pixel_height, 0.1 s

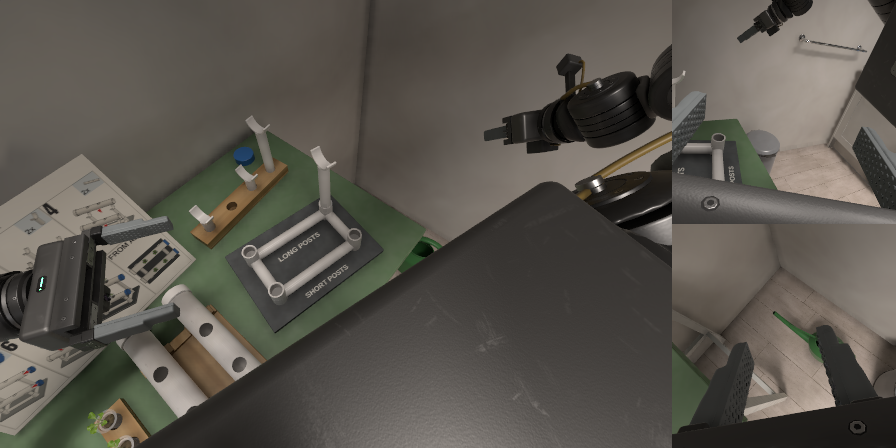R 336 423 471, -14 75 64, 98 0 21, 48. L -204 329 144, 94 7 34, 35 -5 -94, 110. Base. Head -33 59. Camera 662, 0 85 52, 100 0 0

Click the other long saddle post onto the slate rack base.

R503132239 L162264333
